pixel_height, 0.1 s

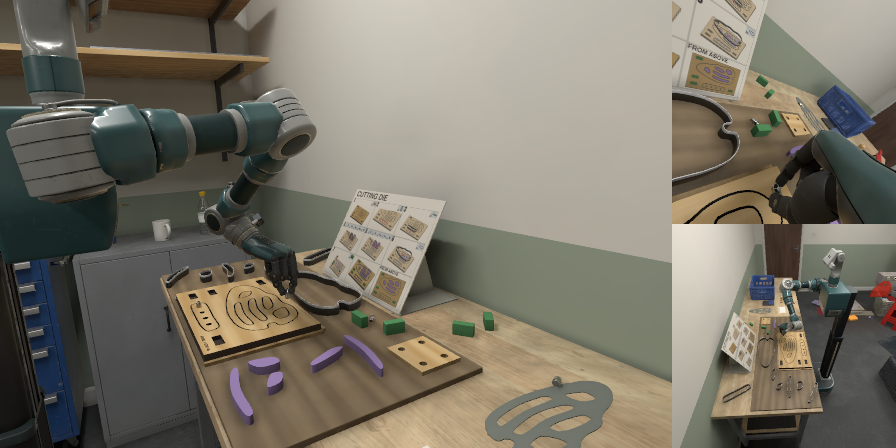R -129 319 898, 20 97 -13, 90 -23 -36, 1, tips 15 35 125, 16 57 125, 7 44 68, -10 41 60, -22 40 54. Base. Camera 416, -1 19 98, 100 5 0

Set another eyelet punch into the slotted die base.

R272287096514470491499t501507498i501494499m500500499r499500499l500500501 B500500500
